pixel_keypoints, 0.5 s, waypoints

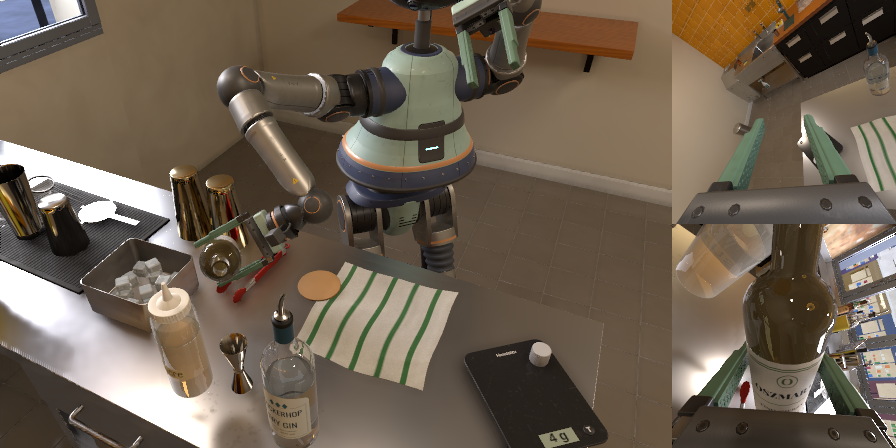R -238 74 1009, -88 47 12, -48 -87 -13, 76. L 228 -225 762, 2 91 -41, -77 28 57, 52. Camera 821, -2 -79 -61

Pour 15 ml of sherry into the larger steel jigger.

R433531507390590524368539505 L644177500
